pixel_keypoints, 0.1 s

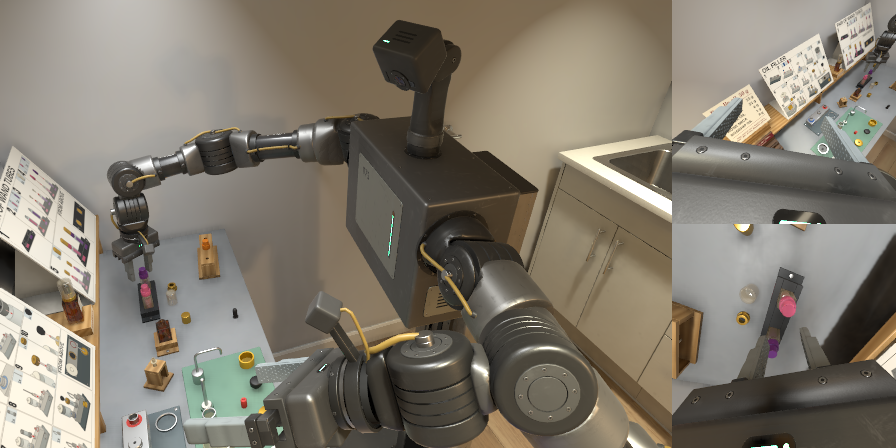R -538 131 1332, -12 81 57, -57 41 -71, 44. L -101 177 491, -89 20 41, 38 -16 91, 110. Base. Camera 978, 3 -84 -55

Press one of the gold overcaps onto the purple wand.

R301505514307544516296566512 L506746501433716501359809501 B500500500
